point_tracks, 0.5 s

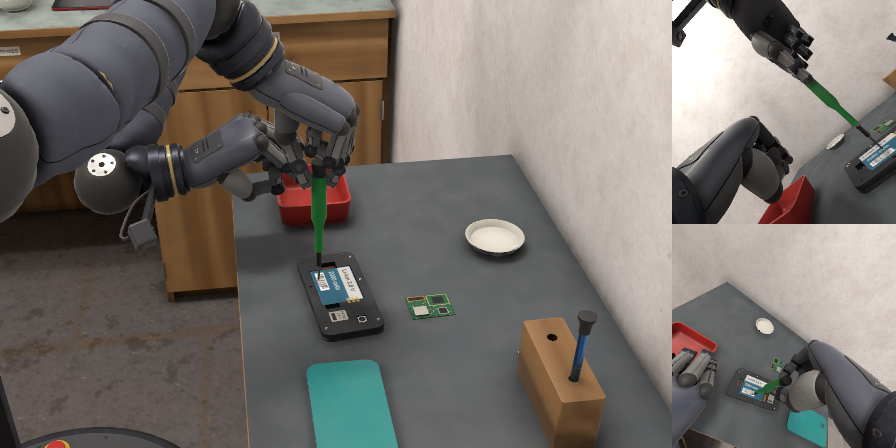R -19 -50 896, 0 83 56, 99 -6 9, 2, tips 15 36 124, 15 61 125, 7 45 62, -10 43 56, -22 42 51. L -38 -53 1025, 81 30 51, -55 70 45, 0, tips 21 -44 80, 18 -46 124, 6 -43 74, -10 -40 66, -22 -39 59. Base. Camera 1489, -1 -83 -56
0: (315.5, 65.0, 0.829)
1: (306.0, 174.9, 0.895)
2: (327.1, 173.9, 0.897)
3: (0.015, 0.036, 0.124)
4: (0.015, 0.061, 0.125)
5: (0.007, 0.045, 0.062)
6: (-0.010, 0.043, 0.056)
7: (-0.022, 0.042, 0.051)
10: (212.1, 142.2, 0.965)
11: (297.9, 184.0, 1.030)
12: (307.0, 171.6, 1.021)
13: (0.021, -0.044, 0.080)
14: (0.018, -0.046, 0.124)
15: (0.006, -0.043, 0.074)
16: (-0.010, -0.040, 0.066)
17: (-0.022, -0.039, 0.059)
base: (0.000, 0.000, 0.000)

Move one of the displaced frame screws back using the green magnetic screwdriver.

0: (306.4, 67.0, 0.827)
1: (298.2, 176.9, 0.893)
2: (317.8, 175.9, 0.895)
3: (0.018, 0.057, 0.116)
4: (0.019, 0.041, 0.117)
6: (-0.011, 0.043, 0.056)
10: (212.1, 142.2, 0.964)
11: (297.9, 184.0, 1.030)
12: (307.0, 171.6, 1.021)
14: (0.017, -0.048, 0.125)
